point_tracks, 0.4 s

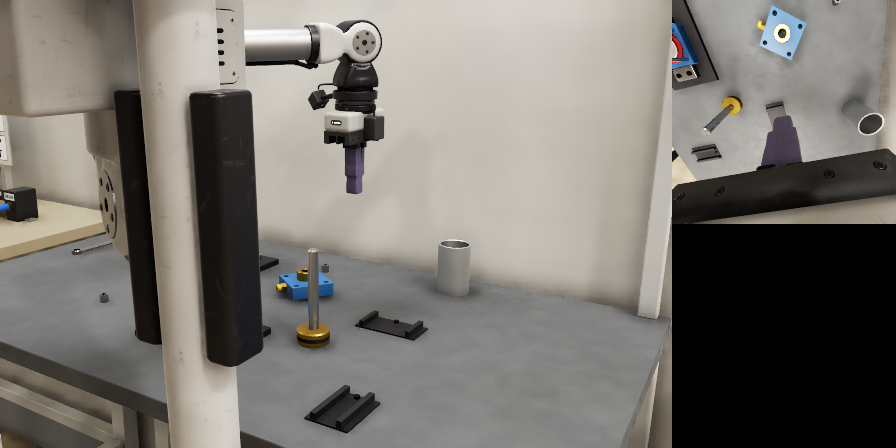R 30 -62 1111, 0 97 26, 52 -22 82, 0. Base. Camera 430, 0 -97 -25
0: (354.1, 109.6, 1.080)
1: (350.3, 185.8, 1.103)
2: (356.5, 183.6, 1.119)
base: (0.000, 0.000, 0.000)

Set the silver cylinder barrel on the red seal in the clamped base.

0: (368.5, 114.7, 1.093)
1: (358.4, 192.1, 1.100)
2: (376.2, 185.5, 1.149)
